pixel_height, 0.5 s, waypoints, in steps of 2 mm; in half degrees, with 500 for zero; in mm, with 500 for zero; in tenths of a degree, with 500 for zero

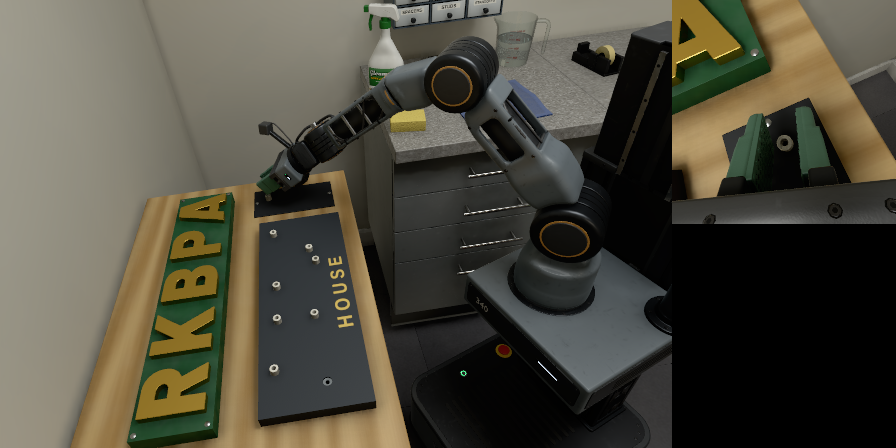R -218 622 884, -80 59 12, 15 0 99, 22. Base. Camera 1523, -6 65 75, 100 9 0

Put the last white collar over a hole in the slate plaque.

R265187444 B500500500
